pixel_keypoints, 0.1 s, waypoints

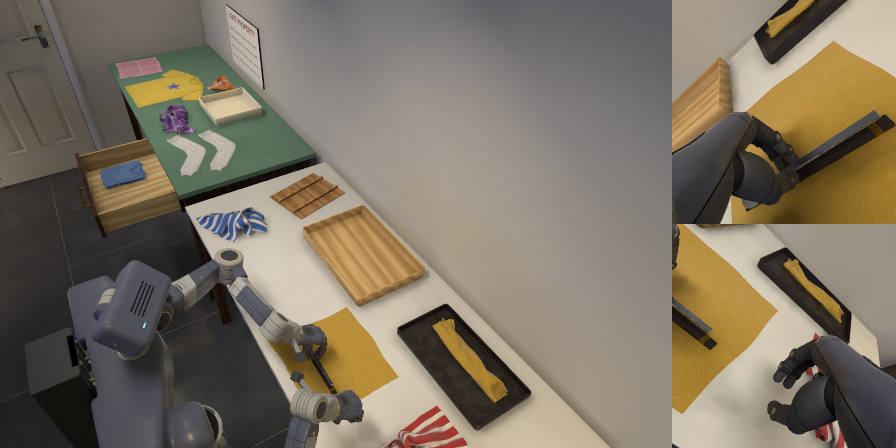R 20 524 1307, 0 75 66, 81 -39 44, 22, tips 15 28 125, 24 65 126, 6 65 126, -10 40 66, -21 39 60. L -66 416 1519, 0 75 66, -87 33 -38, 5, tips 16 -35 124, 25 -55 126, 7 -56 125, -10 -42 56, -22 -42 51. Base. Camera 2159, 0 -75 -66

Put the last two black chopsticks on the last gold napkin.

R507751500499793498514777501t500500500i500501500m500501500r500500499l500500500 L477662502476696503481693501t502485495i498509497m500506497r500500500l500500500 B500500500
